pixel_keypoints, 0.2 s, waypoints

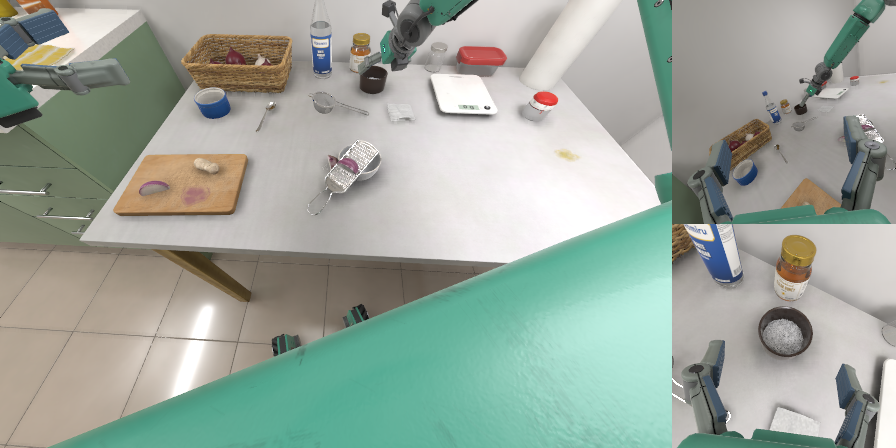R 136 -463 663, -17 -20 97, 97 -21 13, 115. L -297 -218 271, 61 -64 46, 78 60 -20, 116. Base. Camera 1198, 0 -51 -86

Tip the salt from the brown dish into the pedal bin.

R558237535520274528564266529 L128281502 B500500500
